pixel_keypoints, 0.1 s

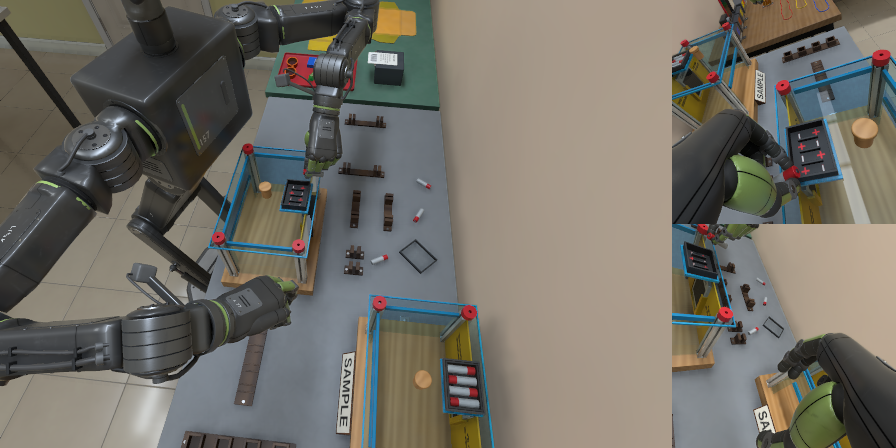R -117 147 595, 4 49 87, 74 -60 31, 64, tips 15 7 124, 23 86 125, 7 86 125, -10 40 66, -21 39 60. L -66 -128 850, -30 53 80, -14 -85 51, 1, tips 15 -36 124, 16 -59 125, 7 -45 63, -11 -42 56, -22 -42 51. Base. Camera 892, 3 -55 -83

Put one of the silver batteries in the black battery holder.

R410595500t500500500i500500500m500500500r500500500l500500500 L473371475460421477459428481t503489497i502511496m500500500r500500500l500500500 B500500500
